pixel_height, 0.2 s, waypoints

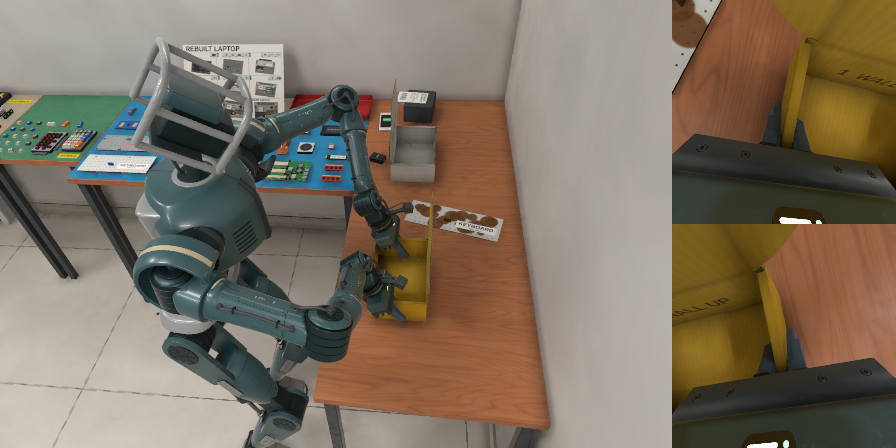R 80 1077 755, 51 85 -8, -16 1 -99, 9. L 110 1078 972, 48 87 -8, -16 0 -99, 9. Base. Camera 1099, -6 70 71, 100 8 0

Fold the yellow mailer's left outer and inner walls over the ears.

R406304023501501499498 L408245018498501498497 B500500500
